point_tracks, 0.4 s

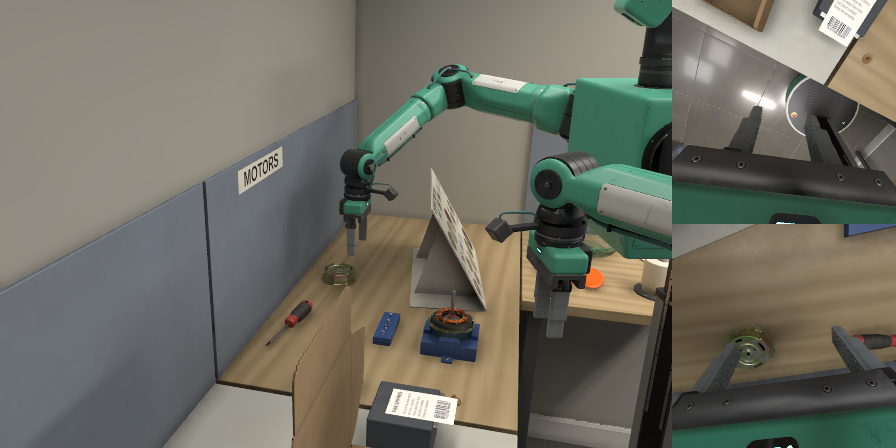R 55 49 1641, 0 95 31, -27 30 -91, 108. L 306 138 914, -1 95 32, -1 -32 95, 51. Base. Camera 1563, 0 -95 -32
0: (356.9, 197.4, 1.603)
1: (362.0, 234.1, 1.699)
2: (350.1, 250.3, 1.582)
10: (556.8, 240.4, 0.875)
11: (539.2, 307.2, 0.947)
12: (555.1, 330.0, 0.881)
base: (0.000, 0.000, 0.000)

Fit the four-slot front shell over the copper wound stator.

0: (342.0, 194.4, 1.687)
1: (347.6, 229.3, 1.784)
2: (335.3, 244.6, 1.667)
10: (556.7, 240.4, 0.875)
11: (539.2, 307.2, 0.947)
12: (555.0, 330.0, 0.881)
